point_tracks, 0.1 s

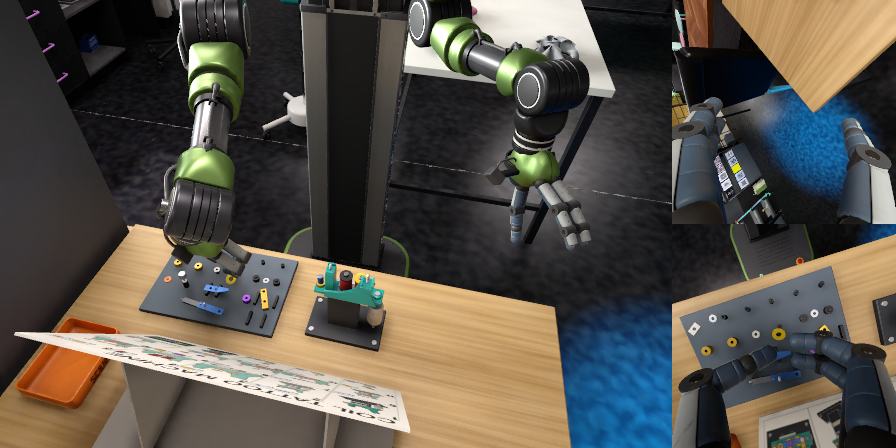R -195 69 777, 18 46 87, 90 28 -34, 13, tips 0 -16 129, 12 14 131, -12 14 131. L 337 21 713, 20 98 6, -21 -1 98, 126, tips 0 75 145, 12 -74 147, -12 -74 147. Base. Camera 1533, 1 -69 -72
0: (193.1, 231.9, 0.672)
1: (217.1, 259.1, 0.782)
2: (232.2, 264.9, 0.771)
3: (0.000, -0.016, 0.129)
4: (0.012, 0.014, 0.131)
5: (-0.012, 0.014, 0.131)
10: (530.1, 162.9, 0.706)
11: (515.3, 234.1, 0.784)
12: (576.8, 238.0, 0.641)
13: (0.000, 0.075, 0.145)
14: (0.012, -0.074, 0.147)
15: (-0.012, -0.074, 0.147)
base: (0.000, 0.000, 0.000)

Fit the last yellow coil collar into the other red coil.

0: (191.7, 241.7, 0.693)
1: (215.7, 266.7, 0.803)
2: (230.0, 272.7, 0.792)
3: (0.000, -0.015, 0.129)
10: (530.4, 162.9, 0.706)
11: (515.5, 234.1, 0.784)
12: (577.1, 237.9, 0.642)
